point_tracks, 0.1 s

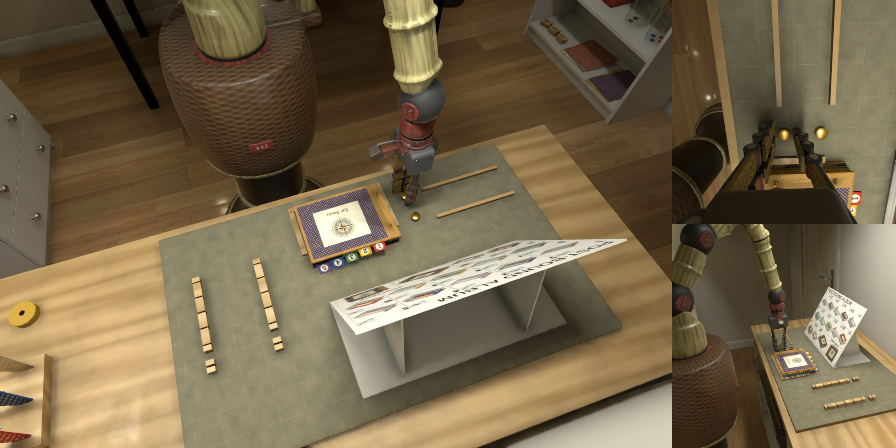R 160 -72 972, 4 52 85, 32 80 -51, 28. Base. Camera 831, -4 -52 -85
0: (410.5, 157.2, 0.870)
1: (400.5, 183.7, 0.984)
2: (409.0, 199.6, 0.959)
base: (0.000, 0.000, 0.000)

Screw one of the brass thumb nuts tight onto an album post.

0: (410.4, 157.1, 0.870)
1: (402.9, 188.2, 0.977)
2: (406.4, 194.9, 0.967)
